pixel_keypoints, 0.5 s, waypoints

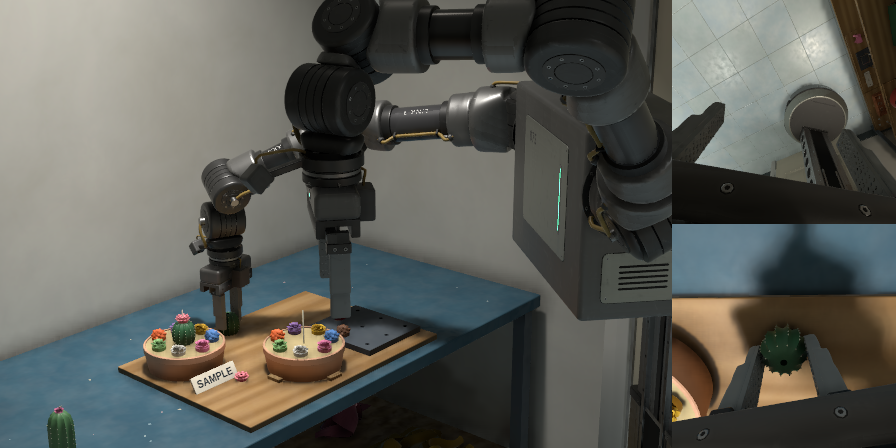R -211 187 2202, 2 95 31, 50 -28 82, 40. L -2 68 1233, 2 95 31, -11 -31 95, 110. Camera 897, -2 -95 -31

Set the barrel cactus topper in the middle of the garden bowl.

R439500432434599434450585433 L495434500491561500504624500
